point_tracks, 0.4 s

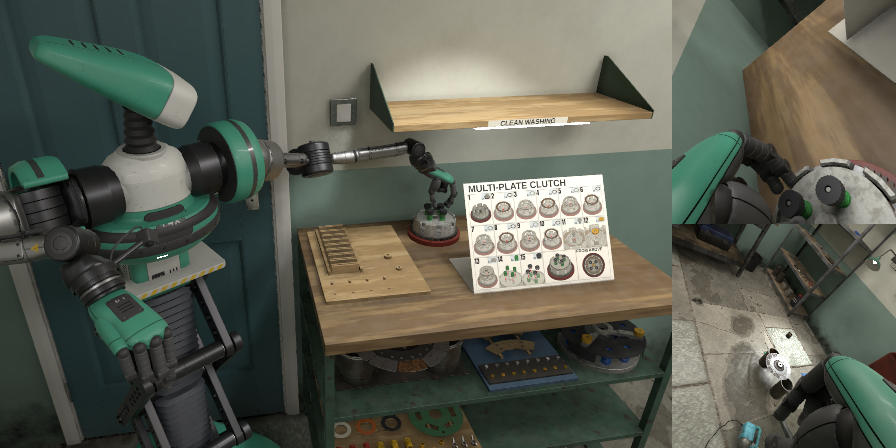R -251 218 740, 10 93 36, 80 14 -58, 5, tips 15 32 125, 16 61 126, 7 43 74, -10 40 66, -21 39 59. L 345 -67 1707, 0 89 45, -97 11 -22, 28, tips 16 -26 124, 24 -68 126, 6 -69 125, -10 -41 63, -22 -40 57. Base. Camera 801, 0 -90 -44
0: (138.3, 303.0, 0.697)
1: (153.5, 373.7, 0.747)
2: (163.9, 379.1, 0.733)
3: (0.015, 0.032, 0.125)
4: (0.016, 0.061, 0.126)
5: (0.007, 0.043, 0.074)
6: (-0.010, 0.040, 0.066)
7: (-0.021, 0.039, 0.059)
10: (443.5, 168.3, 1.653)
11: (433.2, 203.4, 1.701)
12: (446.8, 201.9, 1.712)
13: (0.016, -0.026, 0.124)
14: (0.024, -0.068, 0.126)
15: (0.006, -0.069, 0.125)
16: (-0.010, -0.041, 0.063)
17: (-0.022, -0.040, 0.057)
base: (0.000, 0.000, 0.000)

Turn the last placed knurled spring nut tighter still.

0: (138.2, 303.0, 0.697)
1: (153.3, 373.7, 0.747)
2: (163.9, 379.1, 0.733)
3: (0.015, 0.033, 0.125)
5: (0.006, 0.043, 0.074)
10: (443.7, 166.4, 1.650)
11: (433.5, 201.6, 1.699)
12: (446.9, 200.1, 1.709)
13: (0.015, -0.026, 0.124)
15: (0.006, -0.068, 0.125)
16: (-0.010, -0.041, 0.065)
17: (-0.022, -0.040, 0.058)
